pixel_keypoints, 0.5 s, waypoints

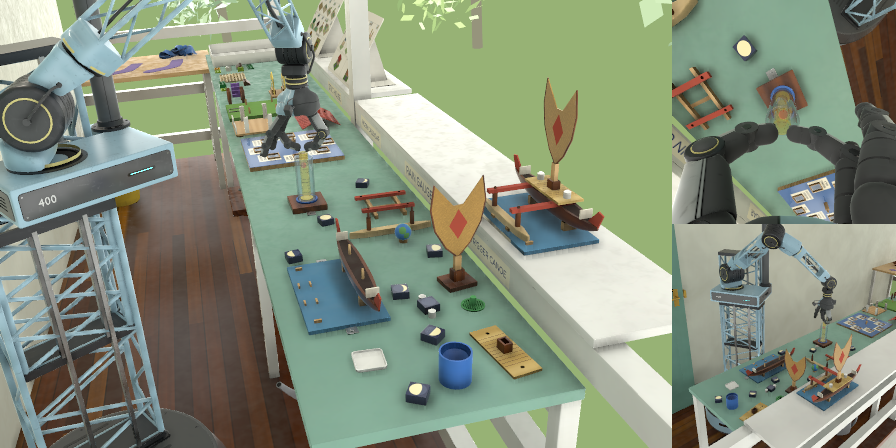R -94 -206 1874, 5 90 43, -96 -8 28, 9, tips 0 -19 158, 30 100 174, 0 13 160, -30 100 174. Camera 781, -6 -90 -43

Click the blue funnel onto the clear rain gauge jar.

R466314462480380460458379466t500483501i500523485m500520500r500523485
